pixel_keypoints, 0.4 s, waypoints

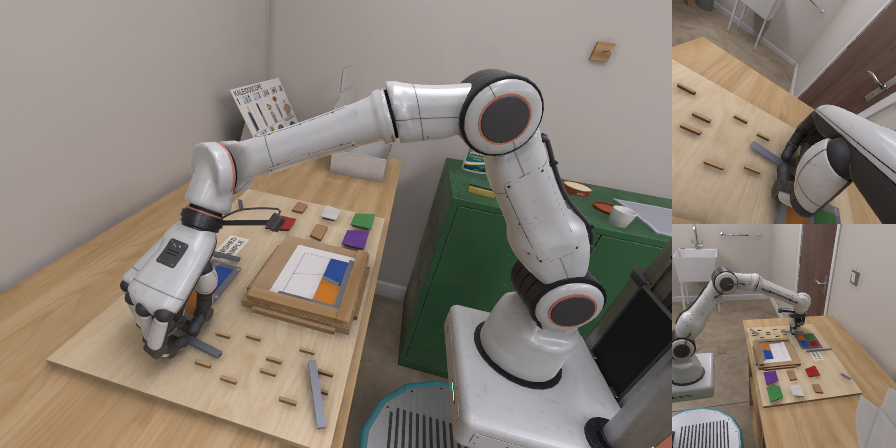R -248 194 547, -13 85 51, -39 43 -81, 0, tips 24 54 154, 26 80 156, 9 62 101, -14 57 89, -30 56 81. Base. Camera 484, 12 -85 -51

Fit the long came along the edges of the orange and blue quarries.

R341579484355656486346669485t500505499i500495499m500500493r500501493l500502494 B500500500
